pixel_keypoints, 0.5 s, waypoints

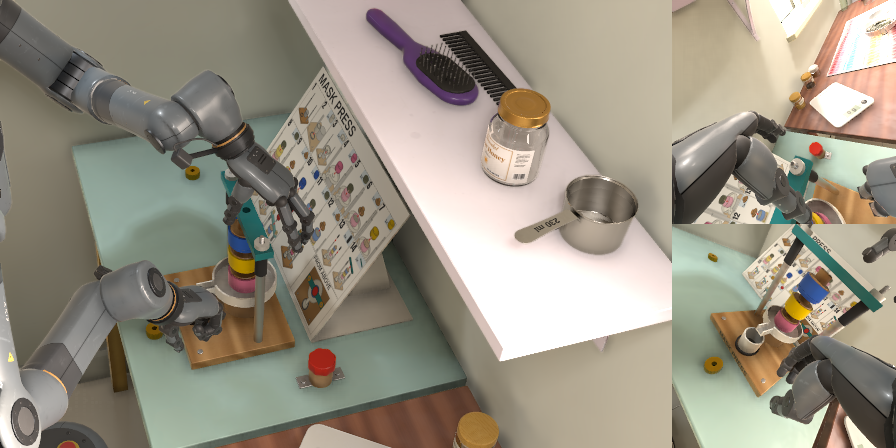R -232 179 1643, -8 73 68, 72 -43 54, 29, tips 16 24 123, 26 70 125, 6 69 124, -13 40 67. L -108 7 1575, -7 74 67, -93 -29 22, 96, tips 17 13 122, 29 -106 124, 6 -106 125, -13 -40 67. Base. Camera 1350, 8 -73 -68

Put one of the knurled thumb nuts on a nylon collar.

R353589500341678499367654501t500501500i500500500m500500500r500501500 L420363518393445513443462523t500479502i498524501m500524500r500500500 B500500500
